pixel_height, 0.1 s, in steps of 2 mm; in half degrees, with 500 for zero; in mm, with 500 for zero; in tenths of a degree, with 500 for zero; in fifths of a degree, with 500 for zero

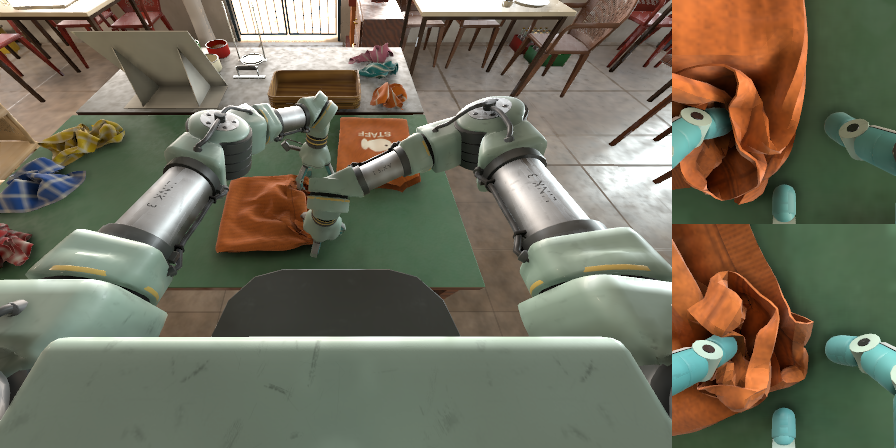R -47 566 303, -14 98 14, 70 20 -68, 67, tips 0 -45 147, 35 20 147, -34 19 147. L -79 564 517, -15 99 -7, -34 1 94, 68, tips 0 40 147, 40 -23 148, -35 -20 147. Base. Head 0 58. Camera 1385, 0 85 53, 100 0 0

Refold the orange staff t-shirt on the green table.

R319237409500500500498t500504500i497499500m502499500 L312181410500500500498t500496499i497502499m503501500 B500500500 E499499
